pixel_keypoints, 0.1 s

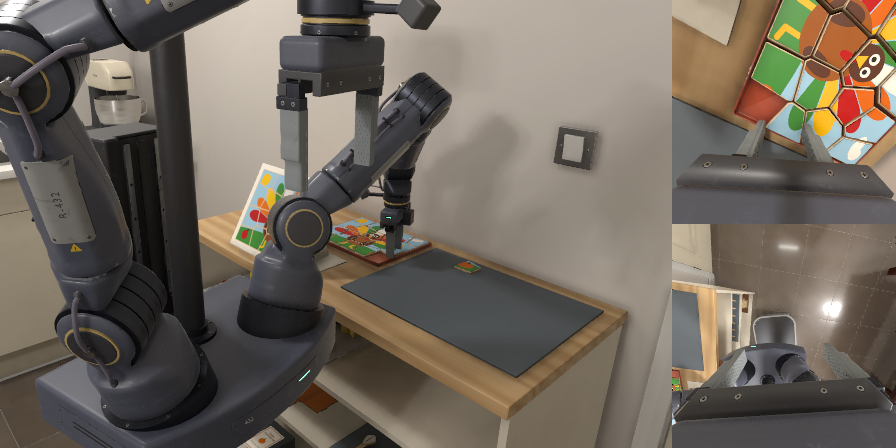R -3 -59 542, -2 94 35, -55 28 -79, 110. L 153 66 1439, -1 94 35, 42 -31 85, 52. Base. Camera 587, 2 -94 -35

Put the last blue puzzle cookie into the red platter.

R498220500529393500456431500 L559472500562527504551544495 B500500500
